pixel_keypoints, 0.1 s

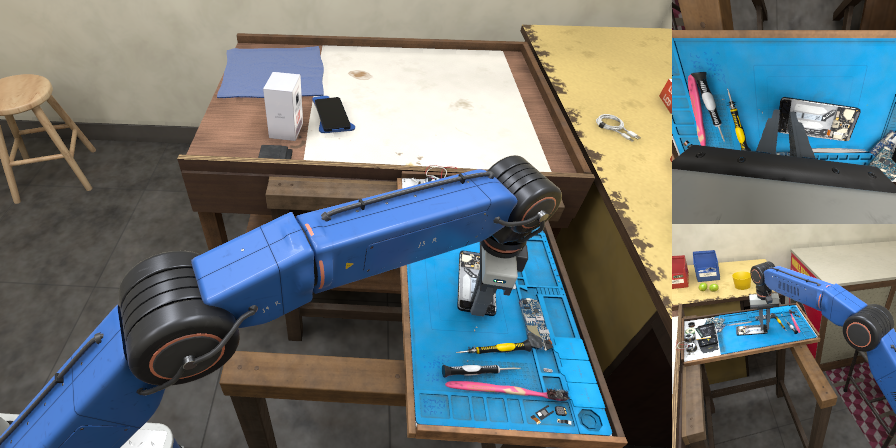R 265 147 876, 1 70 72, 21 -70 68, 17. Camera 1470, 0 -70 -72

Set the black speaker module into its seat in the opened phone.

R656556500641632498641604503
